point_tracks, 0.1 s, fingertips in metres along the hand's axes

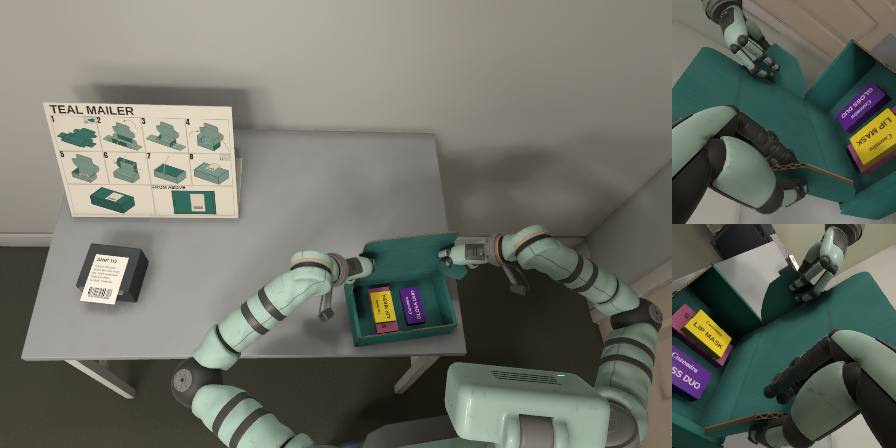R 251 88 1134, -19 27 95, -98 -16 -15, 23, tips 11 9 105, 18 42 105, 3 47 106. L 46 110 1105, -2 24 97, -93 35 -11, 7, tips 12 -27 103, 17 -38 103, 4 -54 104. Base. Camera 1974, 7 -47 -88
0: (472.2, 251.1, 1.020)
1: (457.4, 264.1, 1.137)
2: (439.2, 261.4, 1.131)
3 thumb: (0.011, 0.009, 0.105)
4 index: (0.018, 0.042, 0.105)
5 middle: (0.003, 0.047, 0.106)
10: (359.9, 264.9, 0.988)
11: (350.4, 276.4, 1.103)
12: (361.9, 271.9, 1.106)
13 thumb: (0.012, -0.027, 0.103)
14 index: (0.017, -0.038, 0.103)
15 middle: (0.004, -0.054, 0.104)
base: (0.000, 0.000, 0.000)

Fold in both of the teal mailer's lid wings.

0: (470.3, 251.6, 1.020)
1: (452.0, 264.1, 1.135)
2: (441.3, 262.4, 1.132)
3 thumb: (0.013, 0.015, 0.104)
4 index: (0.018, 0.040, 0.104)
5 middle: (0.004, 0.046, 0.105)
10: (362.4, 264.0, 0.989)
11: (354.4, 275.4, 1.104)
12: (362.9, 271.9, 1.106)
13 thumb: (0.014, -0.038, 0.100)
14 index: (0.017, -0.037, 0.102)
15 middle: (0.004, -0.050, 0.103)
